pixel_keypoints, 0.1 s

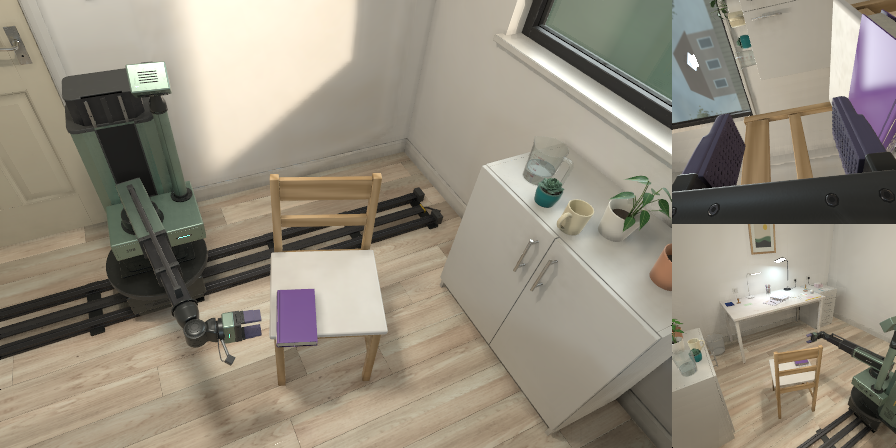R -246 310 1405, 96 -11 25, -11 69 71, 75. Base. Camera 1870, 6 -68 -73

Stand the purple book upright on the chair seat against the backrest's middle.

R382663514420641513422664513
